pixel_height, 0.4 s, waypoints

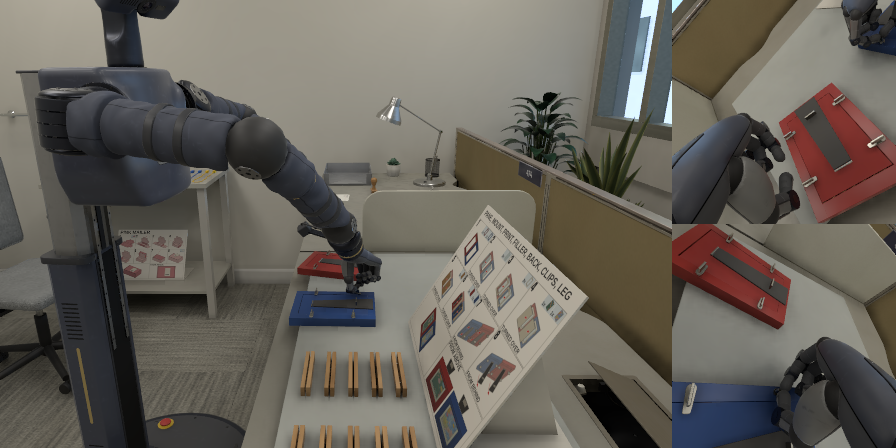R 44 487 1043, 0 100 0, 51 0 86, 0, tips 18 39 106, 19 53 108, 7 43 74, -10 40 66, -21 39 60. L -25 423 1308, 0 100 0, -95 0 31, 6, tips 18 -32 106, 18 -62 108, 6 -44 74, -10 -40 66, -22 -39 60. Base. Camera 541, 0 29 96, 100 1 0

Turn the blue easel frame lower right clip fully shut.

R355296041500506500500t500503498i501496498m500500498r500500498l500500498 L328232118t500500500i500500500m500501500r500500500l501500500 B500500500
